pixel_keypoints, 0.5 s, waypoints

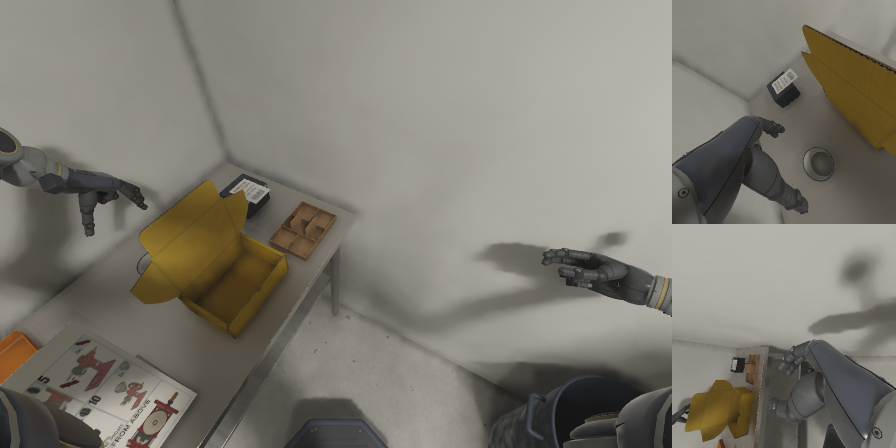R 448 82 579, -99 -5 15, 16 -30 94, 42, tips 15 18 124, 24 75 125, 6 76 125, -10 40 66, -21 39 59. L -502 -16 657, -8 75 66, -48 55 -69, 96, tips 15 12 123, 24 -106 124, 6 -106 125, -10 -40 66, -22 -39 59. Base. Head 0 50. Camera 1559, 0 -64 -77

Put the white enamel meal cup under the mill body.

R786566500t500500500i501500500r500500499l501500499 L305507722301575709338535687t500500500i500500500m500500500r500500500l500500500 B500500500
